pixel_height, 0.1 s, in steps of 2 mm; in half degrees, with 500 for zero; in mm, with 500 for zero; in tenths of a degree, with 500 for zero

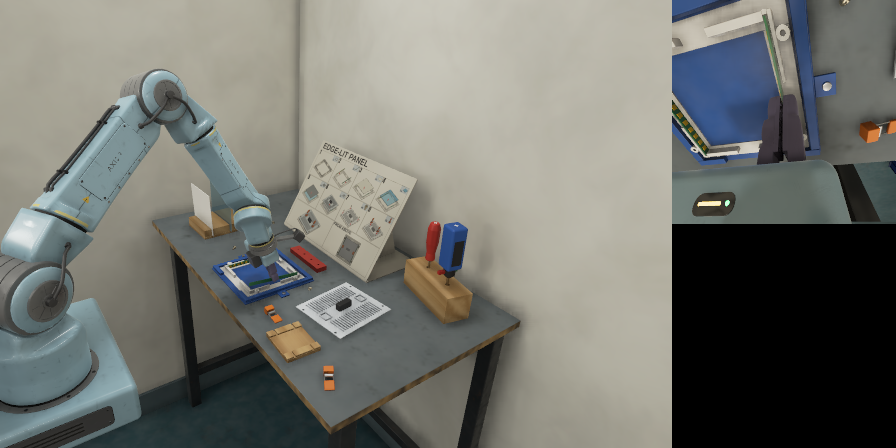R -132 645 1041, 22 96 17, 59 1 -81, 1. Base. Camera 1481, 2 43 90, 100 -4 0

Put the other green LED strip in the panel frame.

R273276416500500500499 B500500500
